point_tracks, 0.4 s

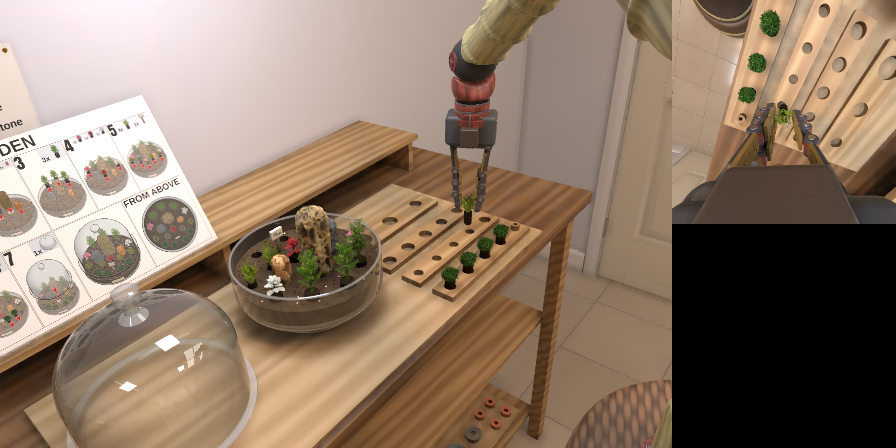R 267 -53 1107, 9 86 51, -95 -8 30, 25. Camera 644, -9 -86 -51
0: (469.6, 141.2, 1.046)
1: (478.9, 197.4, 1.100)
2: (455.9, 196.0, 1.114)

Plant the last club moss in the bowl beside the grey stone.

0: (440.2, 121.8, 1.007)
1: (447.0, 183.7, 1.053)
2: (433.0, 177.3, 1.082)
